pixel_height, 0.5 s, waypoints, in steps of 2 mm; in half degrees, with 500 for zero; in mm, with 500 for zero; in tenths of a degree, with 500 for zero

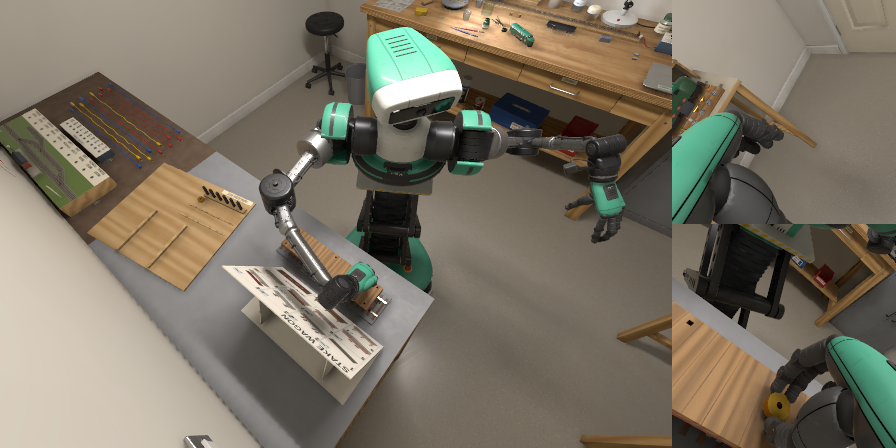R 17 889 366, 3 100 5, 63 -6 78, 20, tips 15 30 124, 24 65 125, 6 65 125, -10 40 65, -21 39 59. L 670 797 501, 0 100 0, -28 -1 96, 96, tips 15 12 123, 21 -106 124, 4 -106 125, -13 -107 122, -28 -104 102. Base. Camera 1826, -5 84 55, 100 5 0

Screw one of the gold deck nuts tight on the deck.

R357282468499620500483t502515496i499492498m500492498r500500494l501500495 L581221515
